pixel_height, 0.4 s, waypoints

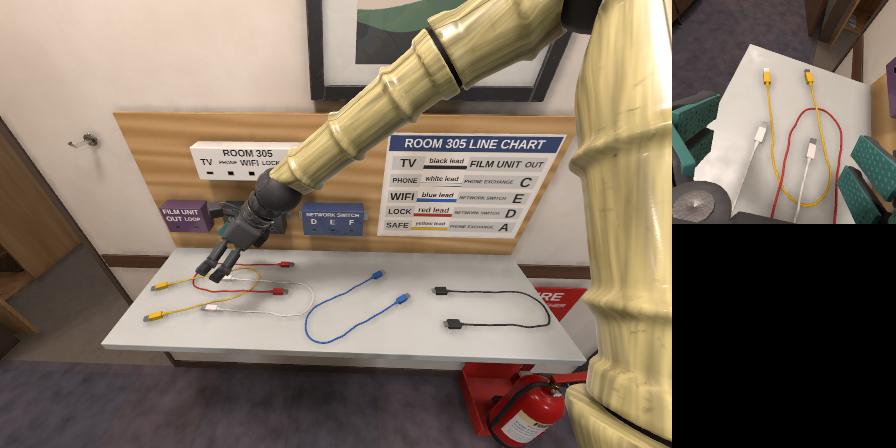R -266 407 436, -69 72 0, 0 0 100, 112. Head -7 36. Camera 573, 0 59 81, 100 0 0

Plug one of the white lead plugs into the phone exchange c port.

R223270125501500493500
